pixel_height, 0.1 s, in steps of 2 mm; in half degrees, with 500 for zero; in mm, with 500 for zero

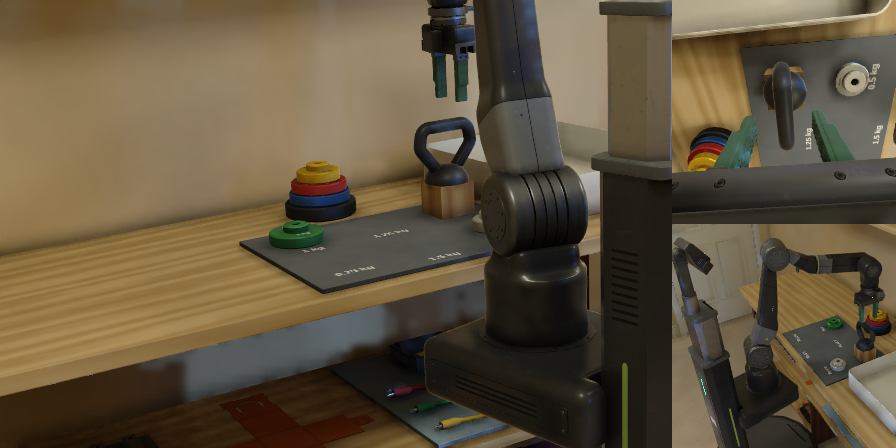R 185 308 1971, 0 100 1, 46 1 -89, 54. Camera 1296, -2 26 96, 100 7 0

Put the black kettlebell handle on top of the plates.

R448096491500500500500
